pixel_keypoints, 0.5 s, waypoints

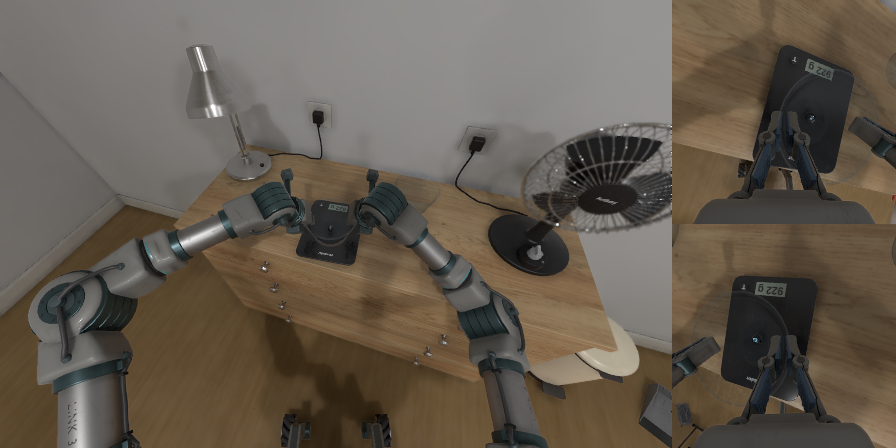R 47 -9 690, -20 13 97, 97 15 18, 5. L -77 -11 692, 19 13 97, 97 -15 -18, 5. Base. Head 0 52. Camera 870, 0 -62 -79

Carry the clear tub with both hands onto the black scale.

R530483507510493505523496508 L456483508478492505464495508 B500500500
